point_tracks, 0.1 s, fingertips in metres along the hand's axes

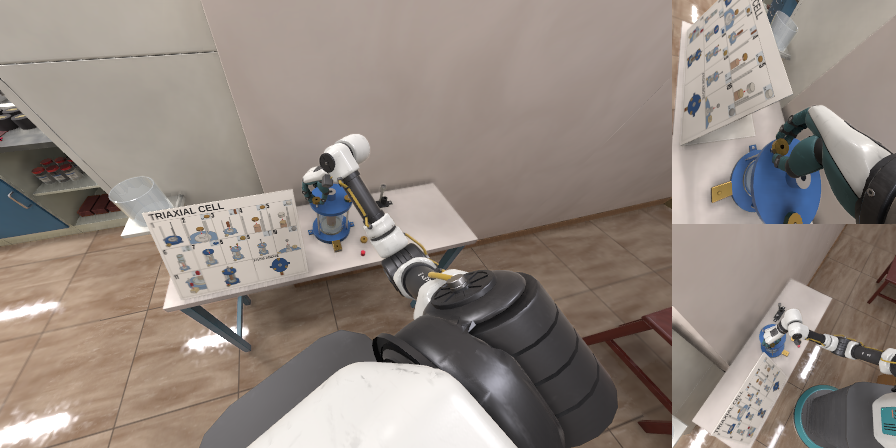R -62 -80 726, 0 64 77, -91 -33 27, 20, tips 15 30 124, 24 65 125, 6 65 125, -10 42 56, -22 42 51. Base. Head -35 50. Camera 714, 0 -64 -77
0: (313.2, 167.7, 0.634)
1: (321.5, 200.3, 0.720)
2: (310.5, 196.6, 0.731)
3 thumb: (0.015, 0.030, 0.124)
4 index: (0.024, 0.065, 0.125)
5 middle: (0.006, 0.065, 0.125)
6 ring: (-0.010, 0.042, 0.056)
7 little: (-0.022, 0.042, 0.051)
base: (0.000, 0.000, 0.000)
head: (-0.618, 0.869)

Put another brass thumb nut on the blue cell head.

0: (313.1, 169.1, 0.637)
1: (319.4, 200.7, 0.726)
2: (312.3, 198.3, 0.733)
3 thumb: (0.016, 0.043, 0.121)
4 index: (0.023, 0.059, 0.124)
5 middle: (0.006, 0.059, 0.123)
6 ring: (-0.011, 0.042, 0.057)
